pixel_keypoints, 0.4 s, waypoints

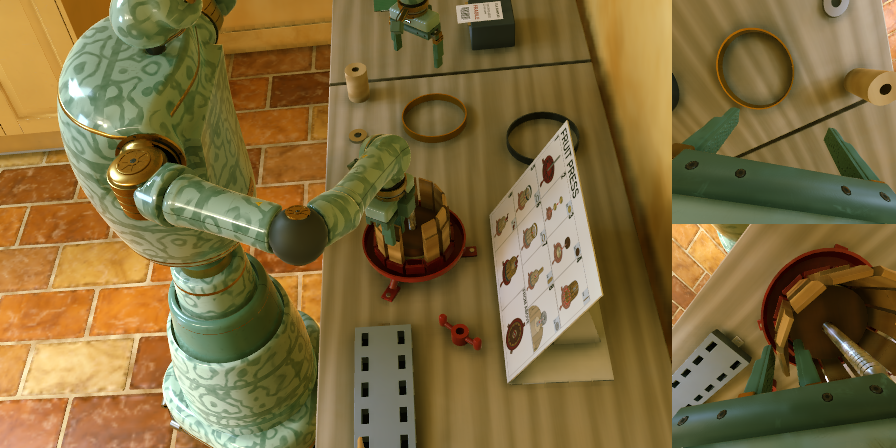R 115 18 1777, 13 67 73, 51 -68 53, 25. L 191 -400 2128, 14 66 74, -73 -43 52, 110. Base. Camera 1489, -13 -66 -74

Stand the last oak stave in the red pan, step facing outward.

R551437490551513490562489491 L576181500
